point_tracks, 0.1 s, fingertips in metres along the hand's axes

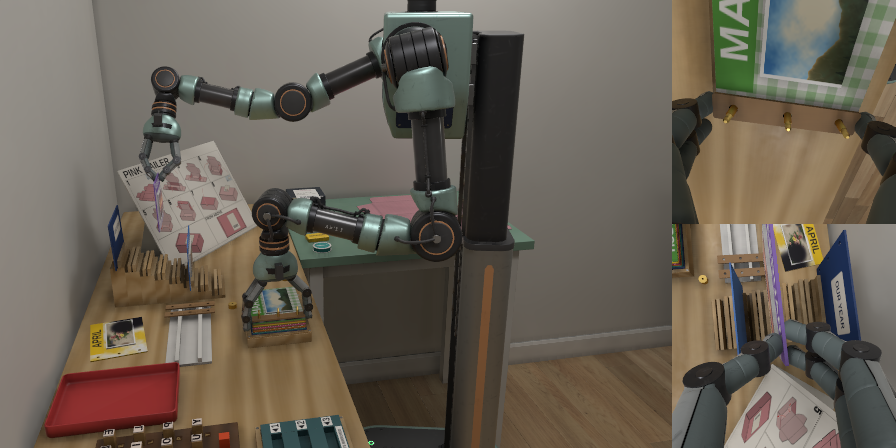R -430 -119 1516, -3 98 -20, -98 -6 -16, 0, tips 0 -8 145, 12 6 146, -12 6 146. L -120 192 1299, 1 94 34, 95 -11 28, 109, tips 0 64 146, 12 -57 147, -12 -67 147. Base. Camera 668, -1 -94 -33
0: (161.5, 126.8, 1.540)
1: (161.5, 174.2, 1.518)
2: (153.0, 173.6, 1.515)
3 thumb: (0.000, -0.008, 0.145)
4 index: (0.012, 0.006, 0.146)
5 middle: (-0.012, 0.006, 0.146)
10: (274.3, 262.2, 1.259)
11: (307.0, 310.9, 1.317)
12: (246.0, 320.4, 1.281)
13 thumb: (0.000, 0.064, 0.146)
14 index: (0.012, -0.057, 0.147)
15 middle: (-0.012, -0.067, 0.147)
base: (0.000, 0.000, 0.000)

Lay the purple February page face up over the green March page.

0: (161.5, 126.8, 1.540)
1: (161.5, 174.2, 1.518)
2: (153.0, 173.5, 1.514)
3 thumb: (0.000, 0.006, 0.138)
4 index: (0.012, -0.005, 0.141)
5 middle: (-0.012, -0.006, 0.141)
10: (274.3, 262.7, 1.259)
11: (303.8, 311.8, 1.315)
12: (249.3, 320.3, 1.283)
13 thumb: (0.000, 0.064, 0.147)
14 index: (0.012, -0.057, 0.148)
